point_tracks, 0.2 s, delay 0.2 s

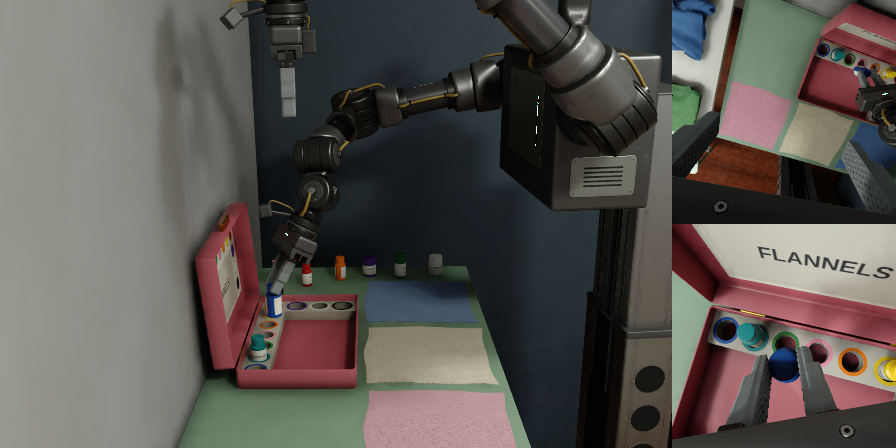R -127 125 1533, -44 90 6, -40 -25 88, 24. L -74 -191 1184, 2 95 30, -6 -29 95, 110. Camera 723, -2 -95 -30
0: (298.5, 231.8, 1.526)
1: (276.4, 287.8, 1.514)
2: (269.2, 280.8, 1.553)
10: (284.6, 23.9, 1.149)
11: (288.1, 96.8, 1.246)
12: (287.7, 108.4, 1.122)

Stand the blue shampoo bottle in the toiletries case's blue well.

0: (291.9, 245.5, 1.451)
1: (268.7, 304.5, 1.437)
2: (261.0, 297.2, 1.473)
10: (284.8, 23.7, 1.149)
11: (288.2, 96.7, 1.246)
12: (287.9, 108.2, 1.122)
